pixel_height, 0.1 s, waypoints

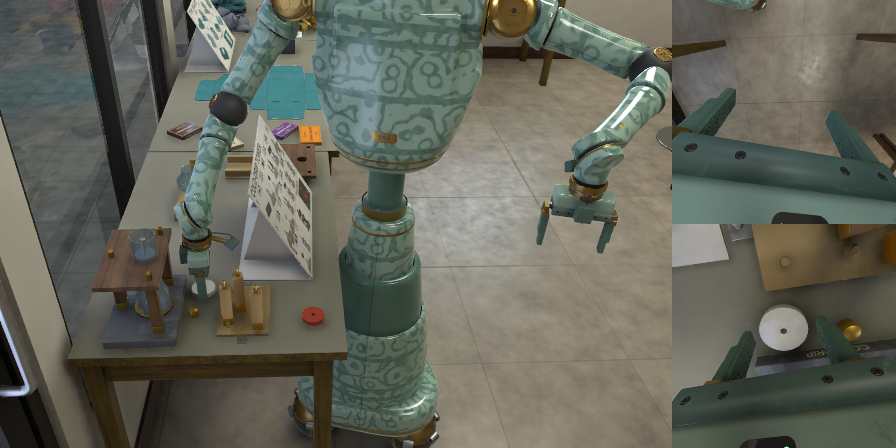R -302 1021 1175, 0 100 0, 15 0 -99, 74. L 504 760 1027, 0 100 0, 98 0 -20, 110. Base. Camera 1051, 2 58 82, 100 -3 0

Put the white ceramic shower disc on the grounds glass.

R202285023500500500500 L569241291 B500500500
